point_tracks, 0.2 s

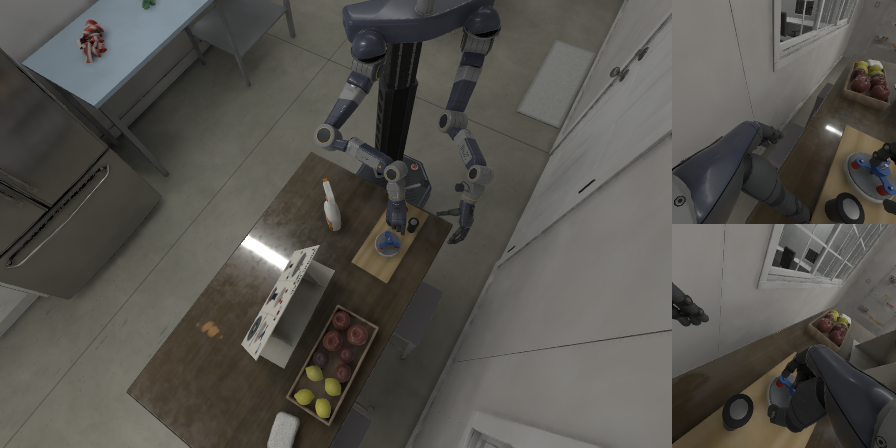R 264 8 1399, 25 46 85, -15 89 -43, 28, tips 15 17 124, 15 77 125, 6 44 74, -10 40 66, -21 39 59. L 422 14 1375, -56 40 73, -31 -91 26, 96, tips 15 12 123, 21 -106 124, 4 -106 125, -13 -107 122, -28 -104 102. Base. Camera 1425, -6 -39 -92
0: (399.2, 210.1, 1.297)
1: (402.6, 219.5, 1.410)
2: (401.8, 230.4, 1.389)
3: (0.015, 0.017, 0.124)
4: (0.015, 0.077, 0.125)
5: (0.006, 0.044, 0.074)
6: (-0.010, 0.040, 0.066)
7: (-0.021, 0.039, 0.059)
10: (470.1, 213.6, 1.287)
11: (438.4, 213.0, 1.390)
12: (450.1, 240.5, 1.359)
13: (0.015, 0.012, 0.123)
14: (0.021, -0.106, 0.124)
15: (0.004, -0.106, 0.125)
16: (-0.013, -0.107, 0.122)
17: (-0.028, -0.104, 0.102)
base: (0.000, 0.000, 0.000)

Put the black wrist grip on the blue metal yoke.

0: (409.9, 207.2, 1.297)
1: (408.1, 215.4, 1.415)
2: (409.7, 226.4, 1.395)
3: (0.016, 0.017, 0.124)
10: (470.1, 213.6, 1.287)
11: (438.3, 212.9, 1.390)
12: (450.1, 240.5, 1.359)
